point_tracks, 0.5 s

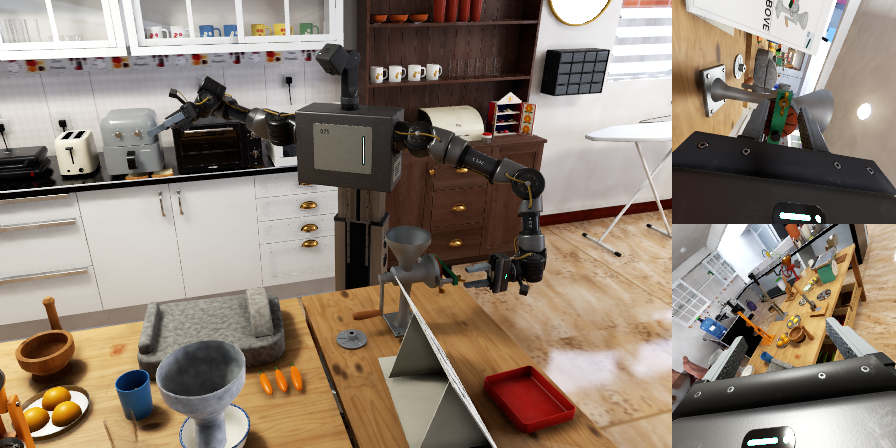R -580 -314 1637, -54 53 -65, -70 15 70, 110. L 393 157 1471, -96 12 -24, -1 -92 -40, 41. Base. Camera 926, -1 -91 -41
0: (185.1, 113.3, 1.715)
1: (167.3, 121.5, 1.591)
2: (149.3, 132.7, 1.682)
10: (504.4, 270.7, 1.499)
11: (469.3, 267.3, 1.459)
12: (467.4, 285.3, 1.483)
base: (0.000, 0.000, 0.000)

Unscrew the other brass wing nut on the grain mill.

0: (185.0, 113.3, 1.715)
1: (167.1, 121.6, 1.591)
2: (149.2, 132.8, 1.682)
10: (496.0, 272.3, 1.492)
11: (460.6, 269.0, 1.451)
12: (458.8, 287.0, 1.476)
